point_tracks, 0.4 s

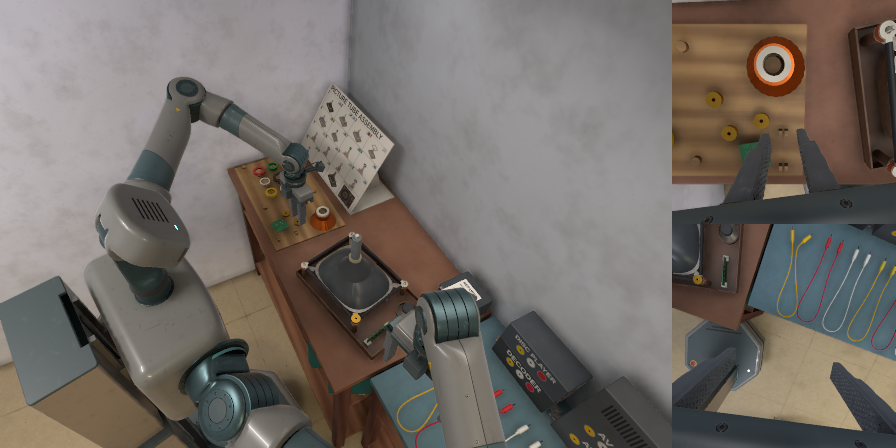R 147 294 759, -2 65 76, 63 60 -50, 128. L -128 -24 1397, -2 65 76, 57 63 -52, 35. Base. Camera 1144, 2 -65 -76
0: (426.9, 356.0, 0.668)
1: (387.0, 351.9, 0.796)
2: (445.1, 415.7, 0.722)
10: (295.5, 190.9, 1.306)
11: (301.7, 221.1, 1.382)
12: (293.2, 211.0, 1.411)
base: (0.000, 0.000, 0.000)

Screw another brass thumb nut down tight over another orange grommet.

0: (426.7, 355.6, 0.668)
1: (386.8, 351.6, 0.796)
2: (444.9, 415.3, 0.722)
10: (293.9, 192.4, 1.364)
11: (301.3, 220.5, 1.443)
12: (290.8, 212.1, 1.467)
